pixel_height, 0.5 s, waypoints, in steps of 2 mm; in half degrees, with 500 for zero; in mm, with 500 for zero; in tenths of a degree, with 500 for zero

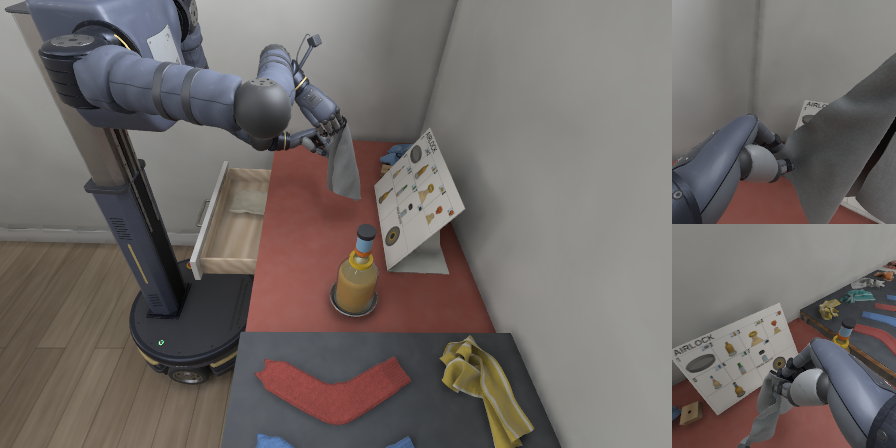R 42 447 861, 44 79 44, 62 8 -78, 0, tips 15 43 124, 22 51 126, 4 48 126, -13 47 121, -27 49 109. L 29 616 985, 81 52 -27, -53 47 -70, 0, tips 15 -40 125, 21 -51 126, 4 -50 126, -13 -47 122, -28 -49 109. Base. Camera 1572, 6 69 72, 100 -8 0

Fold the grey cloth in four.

R330129555527515498500t502515494i497488496m501496498r500500500l500500500 L324144486519506501500t501482494i499511496m501507497r500500500l500500500 B500500500
